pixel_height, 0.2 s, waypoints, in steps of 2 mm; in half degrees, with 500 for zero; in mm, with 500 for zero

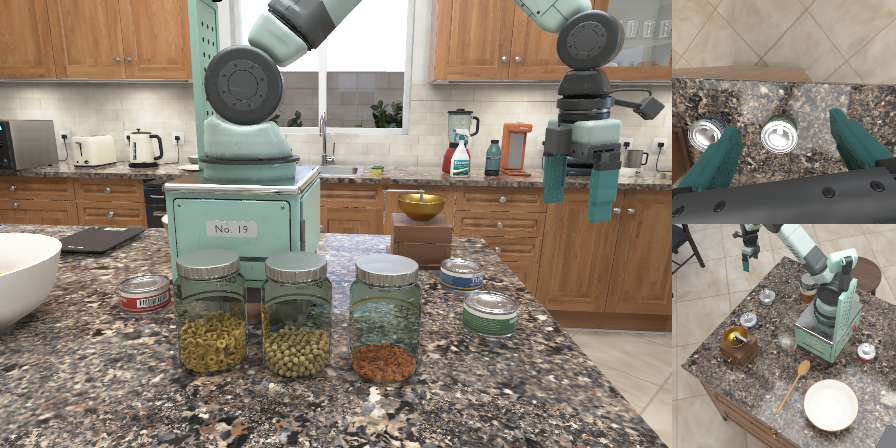R 355 125 640, 8 99 7, 13 6 -99, 94. Camera 1250, 0 24 97, 100 -1 0

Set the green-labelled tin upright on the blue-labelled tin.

R570212555500507491500
